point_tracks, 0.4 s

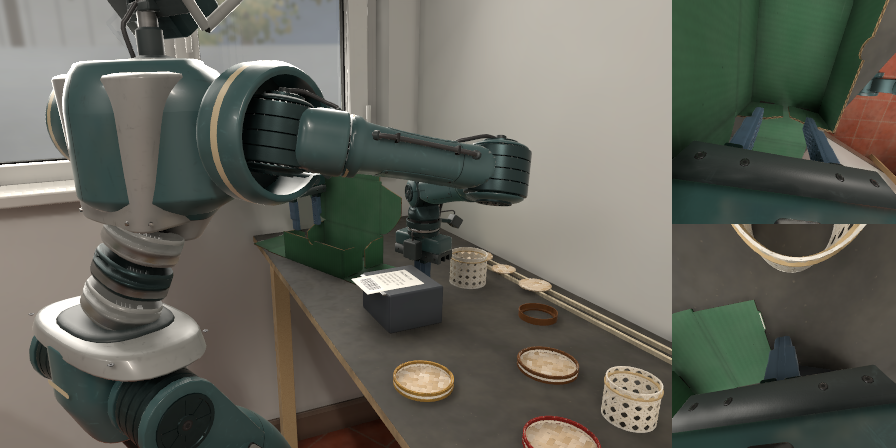R 180 134 1083, 3 96 29, 69 20 -70, 0. L -75 -4 1329, 8 97 24, -75 22 -62, 56. Base. Camera 454, -2 -96 -29
0: (422.3, 232.7, 1.047)
1: (417.1, 285.6, 1.090)
2: (424.8, 288.3, 1.076)
10: (301.4, 175.5, 1.301)
11: (294.2, 224.8, 1.306)
12: (317.5, 218.4, 1.353)
base: (0.000, 0.000, 0.000)

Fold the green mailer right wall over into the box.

0: (420.7, 232.3, 1.053)
1: (415.6, 285.0, 1.095)
2: (423.2, 287.7, 1.081)
10: (301.3, 181.1, 1.306)
11: (293.1, 230.1, 1.309)
12: (316.5, 224.0, 1.358)
